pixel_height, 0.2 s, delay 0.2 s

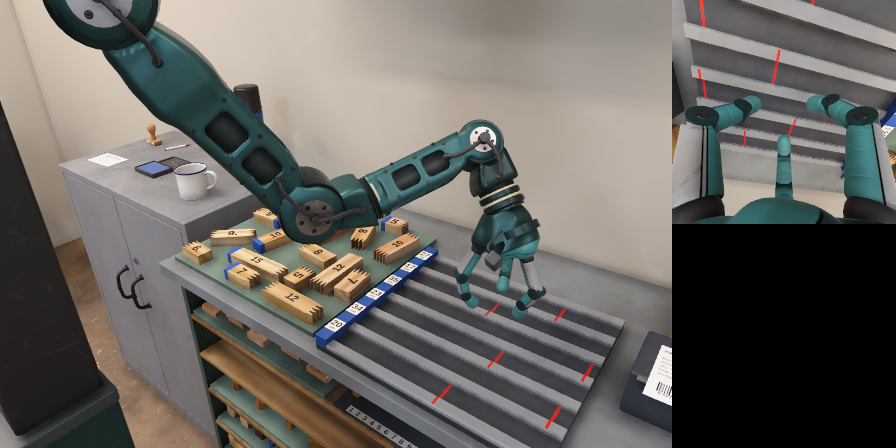R 233 475 635, 0 100 0, -54 0 84, 61, tips 0 -39 152, 34 19 152, -33 19 152. Base. Camera 579, -2 46 89, 100 5 0

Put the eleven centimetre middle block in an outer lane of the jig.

R487285104500499500501t500499500i501500500m500500500 B500500500
